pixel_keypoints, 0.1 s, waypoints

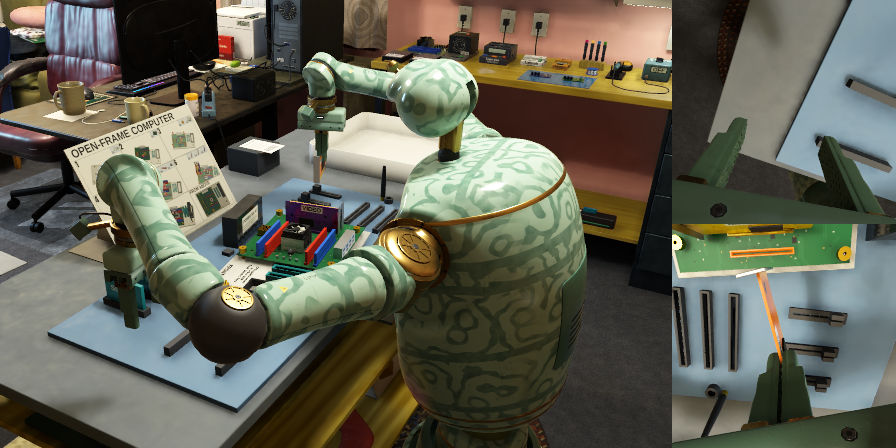R -35 -169 1715, -1 90 44, -99 -8 13, 1. L -296 130 1074, -2 90 44, 32 -41 85, 63. Base. Camera 1595, 2 -90 -44

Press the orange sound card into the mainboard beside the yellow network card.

R484326484488397486480398482 L302520500324603499295643499 B499500500
